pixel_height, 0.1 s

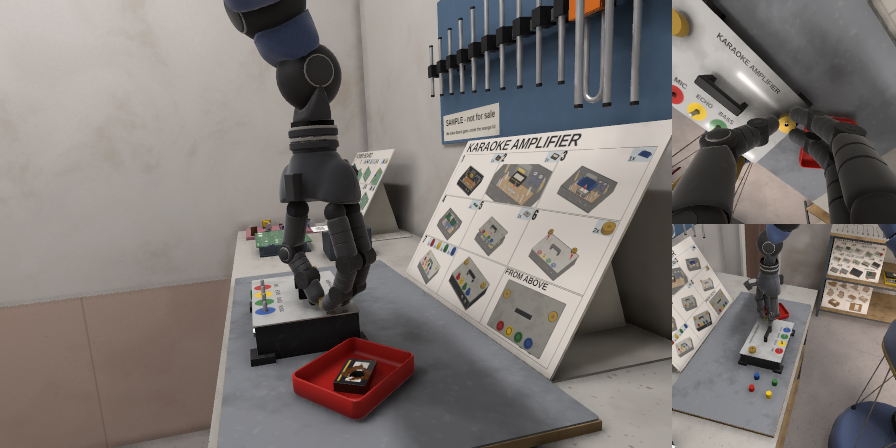R -26 167 512, 0 100 0, 79 0 -62, 12, tips 0 -18 177, 15 16 178, -15 17 178. Base. Camera 252, -1 16 99, 100 7 0

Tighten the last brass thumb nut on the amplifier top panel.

R325289086500548500488t500507497i500494498m500494498 B500500500
